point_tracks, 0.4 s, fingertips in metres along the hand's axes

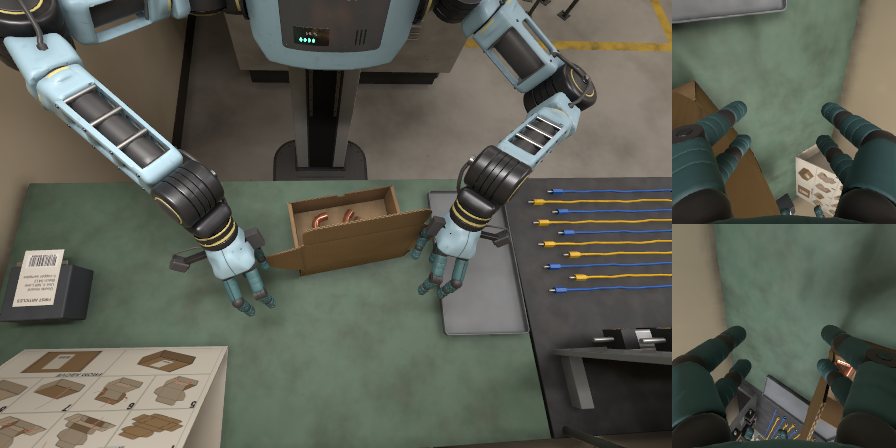R -140 110 592, 24 68 69, -26 -64 72, 67, tips 19 -42 131, 19 42 131, -19 42 131, -19 -42 131. L 174 89 621, -26 72 64, -4 66 -75, 67, tips 18 42 131, 19 -42 131, -19 -41 131, -19 41 131. Base. Camera 795, 6 -31 -95
0: (224.1, 241.7, 0.508)
1: (258.5, 305.1, 0.560)
2: (254.0, 266.8, 0.623)
3 thumb: (0.019, -0.042, 0.131)
4 index: (0.019, 0.042, 0.131)
5 middle: (-0.019, 0.042, 0.131)
6 ring: (-0.019, -0.042, 0.131)
10: (460.5, 224.8, 0.544)
11: (432.4, 289.7, 0.588)
12: (424.3, 253.8, 0.654)
13 thumb: (0.018, 0.042, 0.131)
14 index: (0.019, -0.042, 0.131)
15 middle: (-0.019, -0.041, 0.131)
16 ring: (-0.019, 0.041, 0.131)
base: (0.000, 0.000, 0.000)

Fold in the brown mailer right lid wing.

0: (224.6, 240.9, 0.508)
1: (259.0, 304.5, 0.560)
2: (254.4, 266.0, 0.623)
4 index: (0.019, 0.043, 0.131)
10: (461.1, 223.6, 0.543)
11: (433.0, 288.8, 0.588)
12: (424.8, 253.0, 0.653)
15 middle: (-0.019, -0.042, 0.132)
16 ring: (-0.019, 0.042, 0.131)
